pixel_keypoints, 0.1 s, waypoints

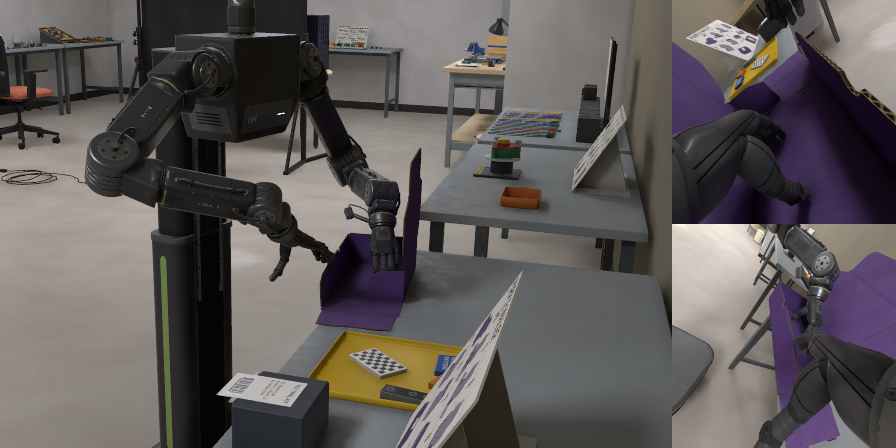R -81 102 1701, 0 94 34, 67 -25 70, 81, tips 13 -31 89, 18 110 90, 4 111 91, -11 111 88, -26 105 69. L 96 124 1882, -2 96 26, -5 -27 96, 65, tips 13 1 104, 17 -79 105, 3 -74 104, -10 -78 102, -23 -78 90. Base. Camera 1458, 2 -96 -27

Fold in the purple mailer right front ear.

R448524502425614499461597500t500500501i501501499m500500500r500500499l500501500 L542509501538575500541593504t500498500i500502500m500496501r500500500l500499500 B500500500
